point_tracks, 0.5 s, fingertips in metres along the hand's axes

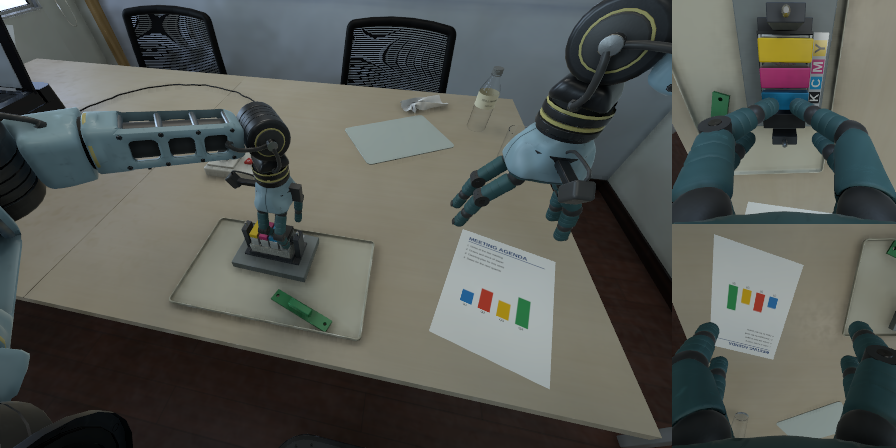R 242 -12 405, 0 67 75, -98 -15 13, 112, tips 19 -66 131, 19 66 131, -19 66 131, -19 -66 131. L -108 9 594, 0 66 75, 25 -73 64, 9, tips 18 13 131, 19 -12 131, -19 -36 131, -19 36 131. Base. Camera 555, 0 -67 -75
0: (555.7, 139.2, 0.315)
1: (557.8, 221.7, 0.396)
2: (458.4, 208.1, 0.413)
3 thumb: (0.019, -0.066, 0.131)
4 index: (0.019, 0.066, 0.131)
5 middle: (-0.019, 0.066, 0.131)
6 ring: (-0.019, -0.066, 0.131)
10: (273.1, 182.4, 0.504)
11: (285.1, 222.1, 0.603)
12: (280.1, 232.3, 0.585)
13 thumb: (0.018, 0.013, 0.131)
14 index: (0.019, -0.012, 0.131)
15 middle: (-0.019, -0.036, 0.131)
16 ring: (-0.019, 0.036, 0.131)
base: (0.000, 0.000, 0.000)

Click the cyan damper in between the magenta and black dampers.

0: (556.0, 139.4, 0.315)
1: (558.1, 221.8, 0.396)
2: (458.6, 208.3, 0.413)
10: (274.8, 189.4, 0.516)
11: (286.3, 227.3, 0.615)
12: (281.4, 237.5, 0.596)
13 thumb: (0.019, 0.013, 0.131)
14 index: (0.019, -0.013, 0.132)
